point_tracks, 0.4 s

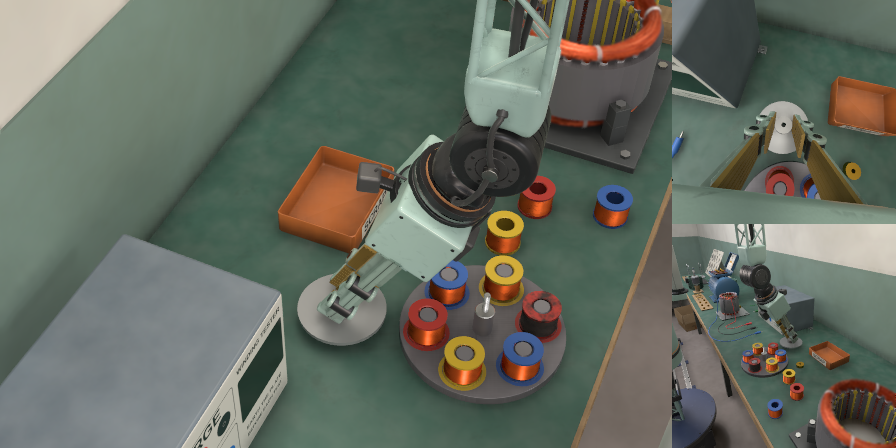R 9 80 1296, -44 48 76, 34 -69 63, 33. Camera 1066, -1 -68 -74
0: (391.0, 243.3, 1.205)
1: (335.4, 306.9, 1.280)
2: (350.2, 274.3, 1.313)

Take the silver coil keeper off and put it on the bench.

0: (390.9, 249.9, 1.215)
1: (337.1, 309.5, 1.292)
2: (349.0, 283.3, 1.319)
